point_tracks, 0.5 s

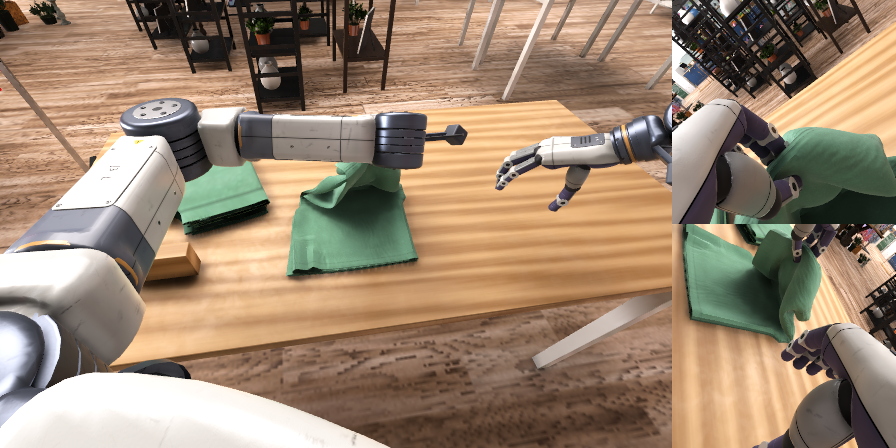R 360 -57 555, -12 58 80, -88 -44 19, 85, tips 15 -3 124, 21 97 125, 4 97 125, -12 97 121, -28 97 106. L 72 -143 623, -6 35 93, 16 93 -34, 4, tips 16 -38 124, 21 -57 125, 4 -57 125, -13 -52 122, -28 -53 109. Base. Head 22 50. Camera 541, 0 -64 -77
0: (577.4, 140.9, 0.458)
1: (555.8, 204.7, 0.545)
2: (499.9, 180.9, 0.564)
3: (0.015, -0.003, 0.124)
4: (0.021, 0.097, 0.125)
5: (0.004, 0.097, 0.125)
6: (-0.012, 0.097, 0.121)
7: (-0.028, 0.097, 0.106)
10: (381.1, 115.6, 0.511)
11: (370.6, 159.9, 0.619)
12: (368.3, 150.2, 0.627)
13: (0.016, -0.038, 0.124)
14: (0.021, -0.057, 0.125)
15: (0.004, -0.057, 0.125)
16: (-0.013, -0.052, 0.122)
17: (-0.028, -0.053, 0.109)
base: (0.000, 0.000, 0.000)
head: (0.383, 0.872)

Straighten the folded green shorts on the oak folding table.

0: (577.5, 141.1, 0.458)
1: (555.9, 204.9, 0.545)
2: (499.9, 181.1, 0.564)
3: (0.015, -0.003, 0.125)
6: (-0.012, 0.098, 0.121)
7: (-0.027, 0.097, 0.106)
10: (382.5, 120.3, 0.507)
11: (371.6, 162.8, 0.616)
12: (369.7, 154.6, 0.623)
13: (0.016, -0.049, 0.119)
14: (0.021, -0.049, 0.122)
15: (0.005, -0.055, 0.124)
16: (-0.013, -0.052, 0.121)
